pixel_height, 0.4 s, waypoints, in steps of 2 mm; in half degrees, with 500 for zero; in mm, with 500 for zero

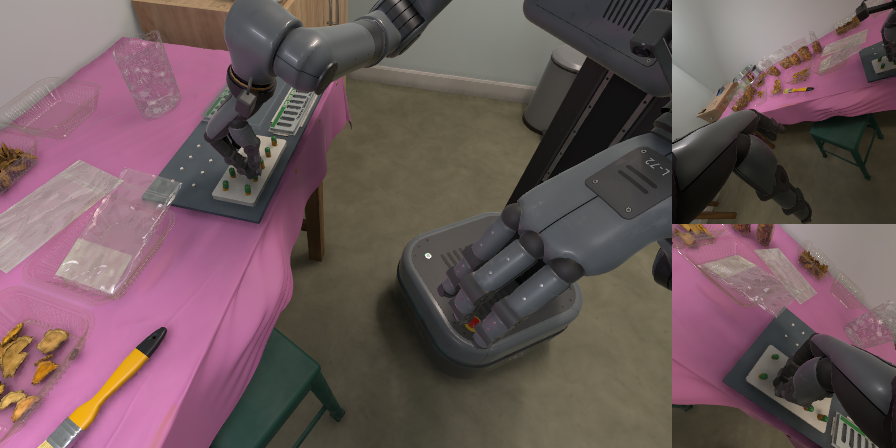R -138 420 451, 27 96 -8, -93 28 23, 0, tips 15 40 124, 24 48 124, 6 49 124, -13 41 63. L 155 270 162, 0 100 0, 93 0 37, 96, tips 17 13 122, 29 -106 123, 6 -107 125, -18 -107 121. Camera 1206, 0 78 62, 100 -1 0

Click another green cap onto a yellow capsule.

R253174384501500499501t502509498i500499499m500499499r500500501 L515274468500500500500
